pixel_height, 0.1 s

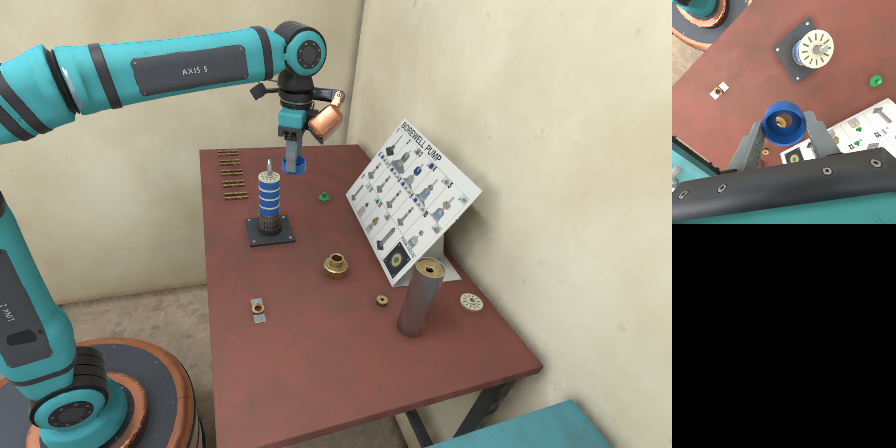R -54 364 730, 0 100 -1, 11 1 99, 51. Camera 624, 6 58 81, 99 -11 0

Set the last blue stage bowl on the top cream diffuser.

R274148256501500501495
